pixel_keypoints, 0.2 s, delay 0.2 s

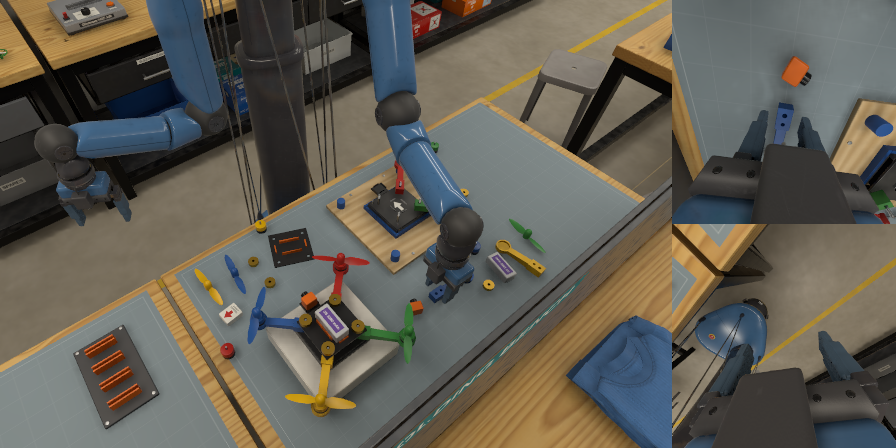R -542 -18 1049, 0 62 78, -99 10 -8, 94. L 235 145 1014, 0 62 78, -57 -64 51, 44. Base. Camera 1720, 0 -62 -78

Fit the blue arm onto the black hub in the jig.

R246434500 L611558517591586515610617516 B500500500
